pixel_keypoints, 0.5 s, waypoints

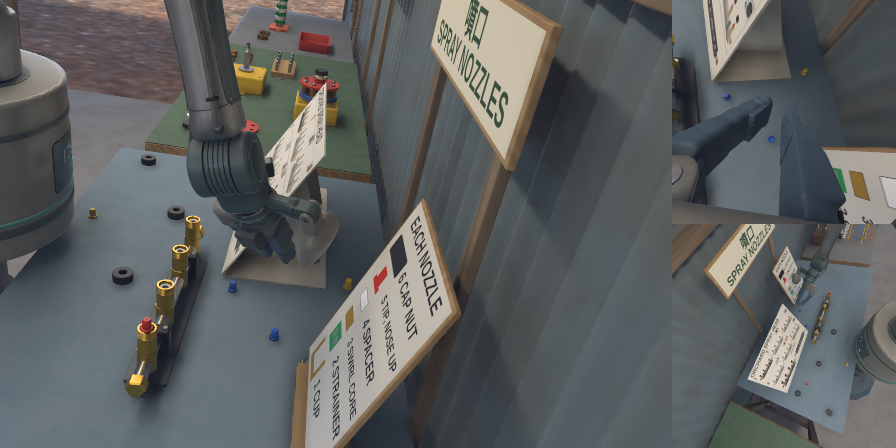R -80 42 919, 20 45 87, 91 24 -33, 17. Base. Camera 1460, 16 -86 -48

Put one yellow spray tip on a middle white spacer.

R483433573492483565511492564 B500500500
